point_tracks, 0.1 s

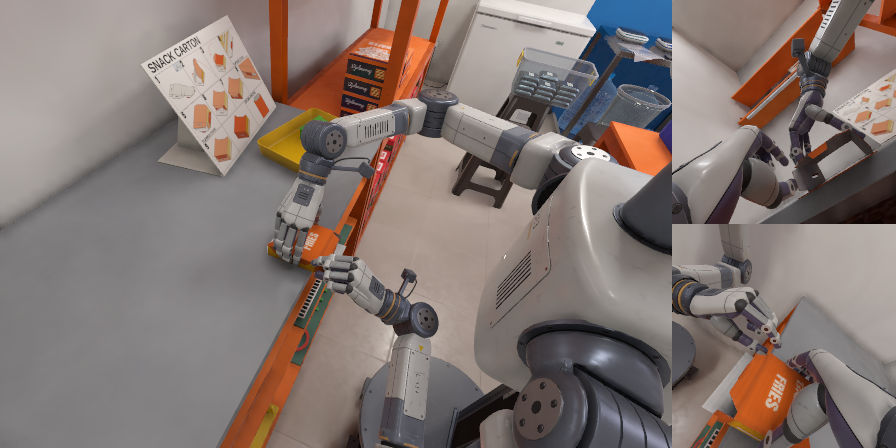R -69 38 709, -11 68 73, -35 66 -67, 96, tips 14 -14 122, 21 102 125, 4 101 126, -12 100 122, -28 96 106. L -34 92 656, -95 -11 31, 13 73 67, 10, tips 15 -28 125, 15 -64 125, 6 -44 74, -10 -40 66, -22 -39 60. Base. Camera 579, 11 -68 -72
0: (306.1, 200.4, 0.621)
1: (314.1, 222.9, 0.747)
2: (291.9, 259.5, 0.670)
3: (0.014, -0.014, 0.122)
4: (0.021, 0.102, 0.125)
5: (0.004, 0.101, 0.126)
6: (-0.012, 0.100, 0.122)
7: (-0.028, 0.096, 0.106)
10: (376.7, 277.4, 0.619)
11: (319.7, 272.8, 0.666)
12: (317.2, 263.3, 0.646)
13: (0.015, -0.028, 0.125)
14: (0.015, -0.064, 0.125)
15: (0.006, -0.044, 0.074)
16: (-0.010, -0.040, 0.066)
17: (-0.022, -0.039, 0.060)
base: (0.000, 0.000, 0.000)

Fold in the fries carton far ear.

0: (305.8, 200.8, 0.623)
1: (312.9, 224.9, 0.745)
2: (292.7, 258.0, 0.674)
3: (0.014, 0.008, 0.127)
4: (0.021, 0.089, 0.128)
5: (0.004, 0.097, 0.126)
6: (-0.013, 0.096, 0.122)
7: (-0.028, 0.098, 0.106)
10: (377.0, 270.0, 0.631)
11: (321.0, 266.0, 0.678)
12: (318.6, 256.5, 0.658)
14: (0.015, -0.064, 0.126)
15: (0.006, -0.043, 0.074)
17: (-0.021, -0.039, 0.060)
